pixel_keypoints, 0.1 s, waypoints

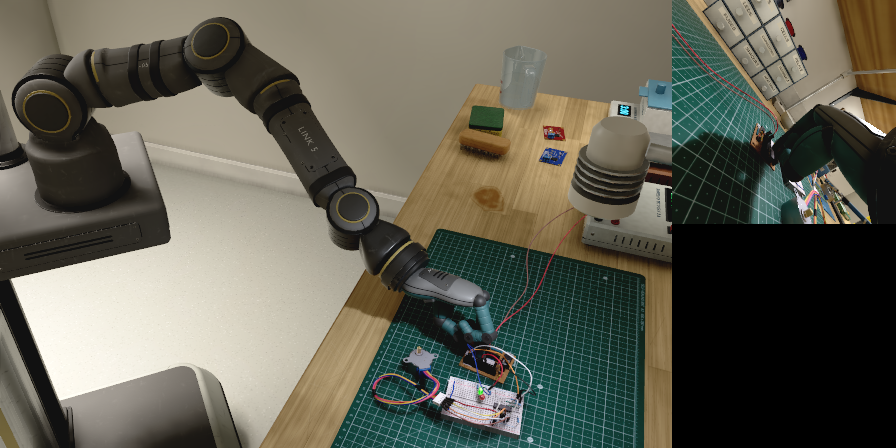R 166 149 718, 32 94 12, 73 -16 -66, 0, tips 18 37 68, 14 40 105, 5 37 63. Camera 559, 0 -82 -58

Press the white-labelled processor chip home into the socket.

R611546499634689500649688500t500500500i500501501m500500500
